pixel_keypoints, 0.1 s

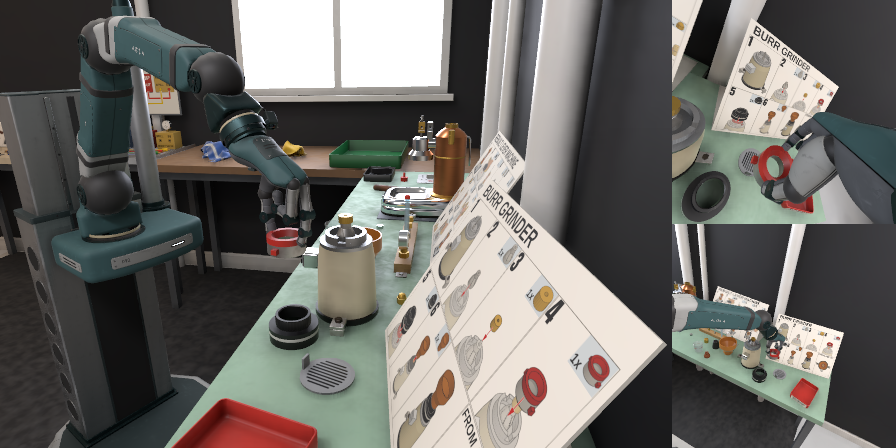R -71 12 649, 2 95 32, 73 21 -65, 33, tips 15 14 124, 15 78 125, 6 44 63. Base. Camera 1225, -2 -94 -33

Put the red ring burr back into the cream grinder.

R467344549461464537480470556t501514498i501486498m500500500 B500500500
